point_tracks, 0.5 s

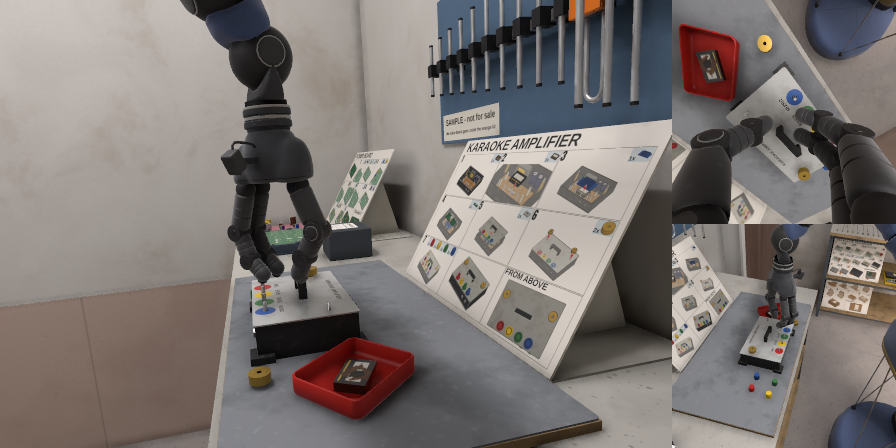R -70 55 554, 8 98 17, -86 -1 51, 27, tips 0 -25 176, 15 24 178, -15 24 178. Base. Camera 252, -7 -98 -16
0: (272.8, 174.2, 0.534)
1: (296.8, 265.4, 0.542)
2: (268.8, 263.2, 0.566)
3: (0.000, -0.025, 0.176)
4: (0.015, 0.024, 0.178)
5: (-0.015, 0.024, 0.178)
base: (0.000, 0.000, 0.000)

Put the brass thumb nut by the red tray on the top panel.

0: (254.0, 192.9, 0.460)
1: (284.8, 293.0, 0.486)
2: (244.4, 299.7, 0.473)
4: (0.015, 0.025, 0.178)
